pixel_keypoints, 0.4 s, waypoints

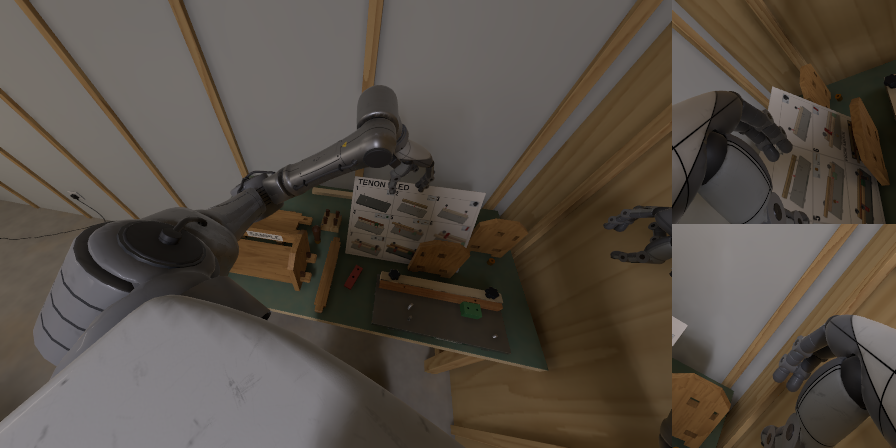R 576 33 457, 13 27 96, 28 -93 23, 43, tips 14 21 134, 26 81 135, 7 81 135, -11 43 71. L 188 -95 593, 1 59 81, -97 21 -14, 60, tips 12 -13 134, 25 -89 136, 7 -89 136, -11 -43 71. Base. Head 33 51. Camera 1582, 0 -62 -78

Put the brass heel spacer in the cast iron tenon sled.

R859498500779542502779503499t500500501i500500500m500500500r500500499 L507344574500418544525398559t500500500i500500500m500500500r500500500 B500500500
